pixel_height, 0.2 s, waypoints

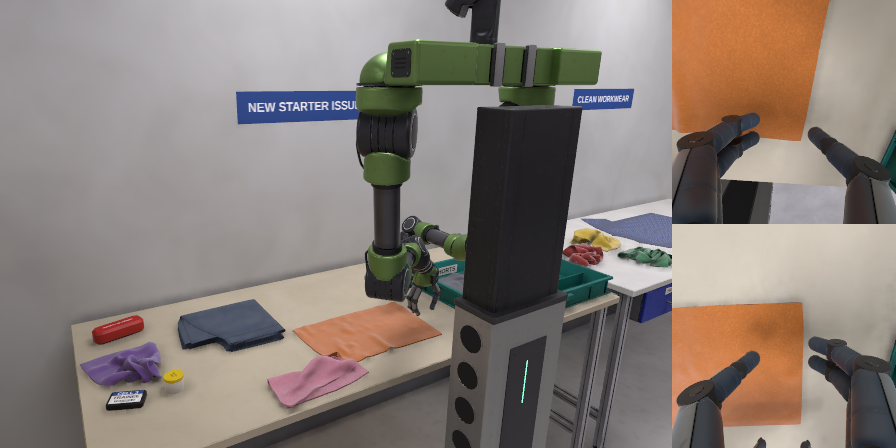R 225 731 1656, -1 100 1, 85 0 53, 53, tips 0 -35 145, 12 35 147, -12 34 147. L 299 731 1505, -1 100 1, 87 1 49, 52, tips 0 35 146, 12 -34 146, -12 -34 147. Base. Camera 815, 0 28 96, 100 0 0

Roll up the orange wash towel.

R396289081499502499499t500500500i500500500m500500500 L426306082499498499499t500500500i500500500m500500500 B500500500
